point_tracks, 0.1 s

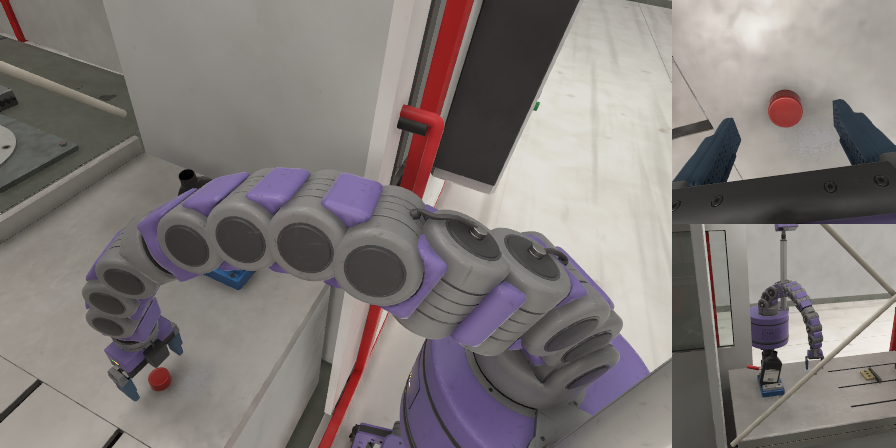R -341 272 753, -9 72 69, 50 -57 66, 94. Base. Camera 1697, 9 -72 -69
0: (137.0, 334.8, 0.670)
1: (127.5, 394.3, 0.716)
2: (176.0, 345.1, 0.790)
base: (0.000, 0.000, 0.000)

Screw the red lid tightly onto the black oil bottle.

0: (138.0, 337.0, 0.674)
1: (136.7, 387.6, 0.732)
2: (169.6, 354.1, 0.783)
